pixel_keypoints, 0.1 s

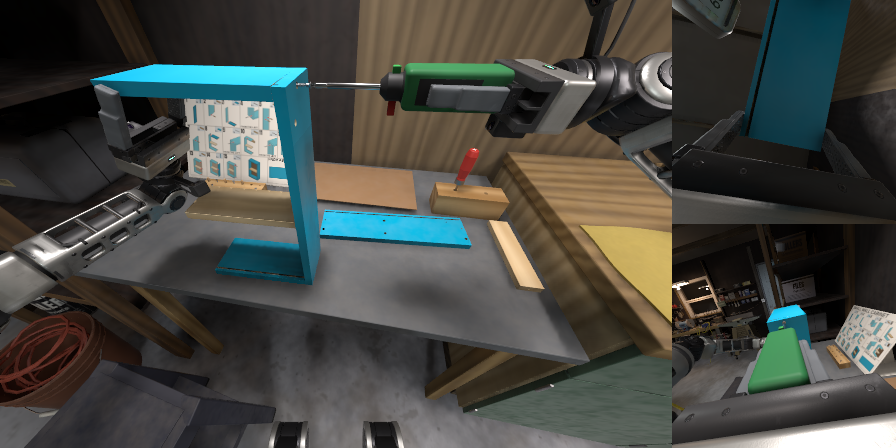R 116 -155 260, -99 -10 9, 13 -69 71, 42. L -262 -188 308, 39 -62 -68, 13 -69 71, 105. Base. Head 0 44. Camera 461, 0 -72 -70

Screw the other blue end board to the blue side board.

R700306502593307512587290485 L325400496341280482279313506 B500500500
